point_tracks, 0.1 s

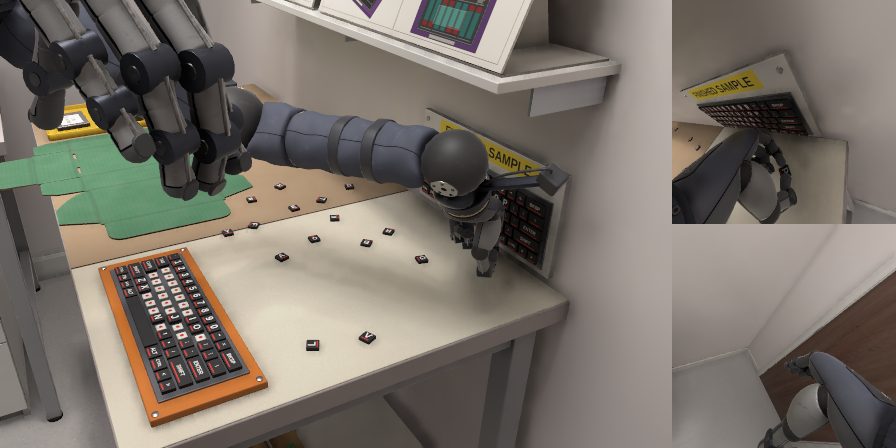R -98 -45 291, 0 88 47, 85 25 -46, 96, tips 15 -12 123, 21 106 124, 4 106 125, -13 107 122, -28 104 102. L 207 61 847, 13 89 43, -35 45 -82, 4, tips 18 -33 106, 19 -59 108, 6 -44 70, -10 -40 63, -21 -40 56. Base. Camera 485, 0 -88 -47
0: (74.4, -178.8, 0.234)
1: (45.6, 106.2, 0.318)
2: (220.8, 150.7, 0.264)
3: (0.015, -0.012, 0.123)
4: (0.021, 0.106, 0.124)
5: (0.004, 0.106, 0.125)
6: (-0.013, 0.107, 0.122)
7: (-0.028, 0.104, 0.102)
10: (484.8, 186.8, 0.796)
11: (486.3, 272.5, 0.838)
12: (489.0, 263.7, 0.857)
13: (0.018, -0.033, 0.106)
14: (0.019, -0.059, 0.108)
15: (0.006, -0.044, 0.070)
16: (-0.010, -0.040, 0.063)
17: (-0.021, -0.040, 0.056)
base: (0.000, 0.000, 0.000)

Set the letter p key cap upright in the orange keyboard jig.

0: (73.1, -178.7, 0.235)
1: (45.0, 106.0, 0.318)
2: (219.6, 150.0, 0.265)
10: (468.9, 179.0, 0.789)
11: (466.9, 266.7, 0.829)
12: (475.0, 260.6, 0.842)
13: (0.018, -0.035, 0.105)
14: (0.019, -0.055, 0.106)
15: (0.006, -0.044, 0.067)
16: (-0.010, -0.040, 0.060)
17: (-0.021, -0.040, 0.054)
